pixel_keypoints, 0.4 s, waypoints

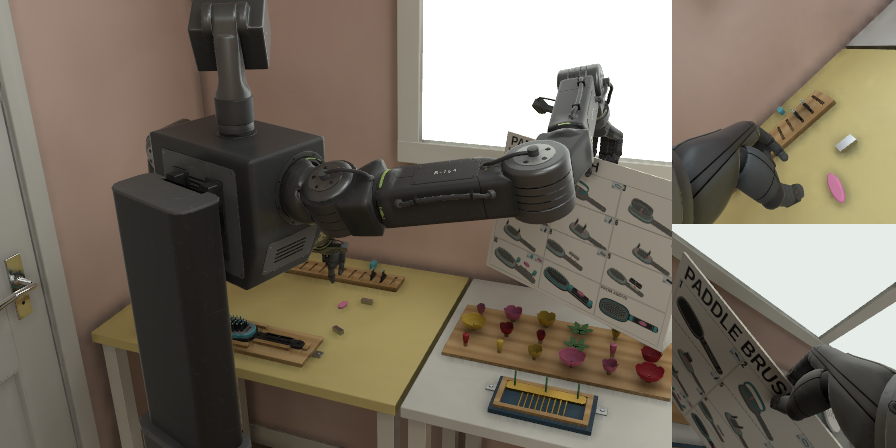R 474 -103 1379, 4 92 40, 68 -32 66, 0, tips 12 30 105, 16 42 105, 4 41 103, -11 38 102, -23 41 92. L 2 131 1905, 3 92 39, -40 37 -84, 21, tips 13 -16 104, 13 -61 105, 5 -37 62, -8 -34 56, -17 -33 50. Base. Camera 1758, -4 -92 -40

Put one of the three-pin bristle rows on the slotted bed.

R758321500t500515494i500490496m500499499r501498499l500500500 L543495541541561539547550542t500501500i500498500m500500501r500500500l500500500 B500500500
